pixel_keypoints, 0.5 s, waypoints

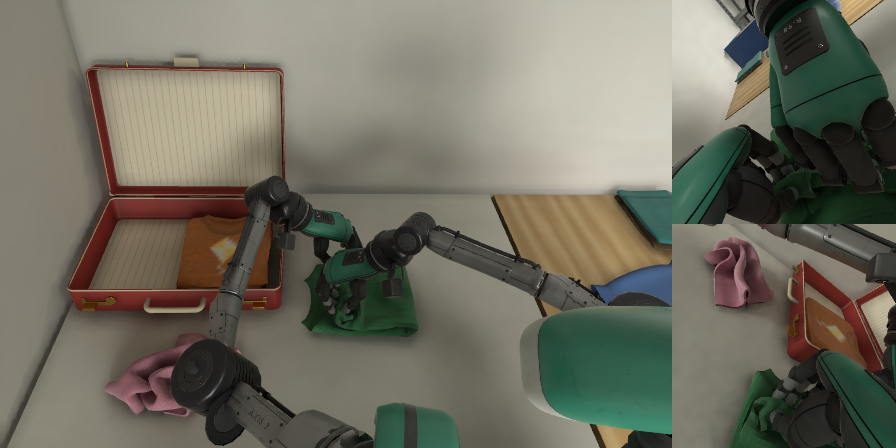R 8 150 943, -6 75 66, -97 -19 13, 10, tips 15 36 123, 22 60 126, 5 62 127, -13 62 123, -30 63 110. L 7 81 1021, 11 74 67, -98 20 -5, 11, tips 15 -35 124, 21 -61 126, 4 -62 125, -14 -62 122, -30 -64 111. Base. Camera 769, 4 -76 -65

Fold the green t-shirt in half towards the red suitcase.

R510552497518626497486614499t500482501i499516499m499512499r501513498l502513499 L497489500486562497515555501t500516501i500486500m500487500r502487499l502487499 B500500500
